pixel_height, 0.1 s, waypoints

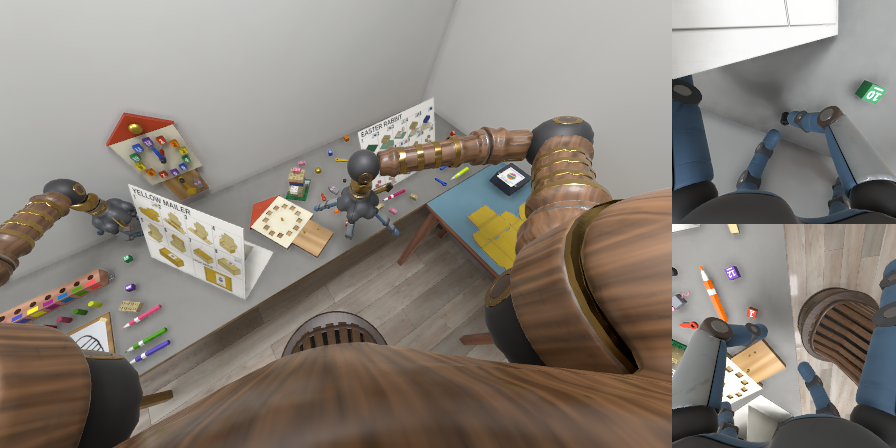R 69 699 400, 0 100 0, -34 0 -94, 71, tips 0 -45 179, 146 0 158, 0 45 179, -146 0 157. L -802 816 441, 0 99 11, 19 11 -98, 22, tips 0 21 179, 146 0 158, 0 -21 178, -145 0 159. Base. Camera 858, 0 87 49, 100 0 0

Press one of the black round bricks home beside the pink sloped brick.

R354222159500500501499t500500500i500500501m500499500r500500500 L142228032500500500501t500499500i500500500m500499500r498500498 B500500500
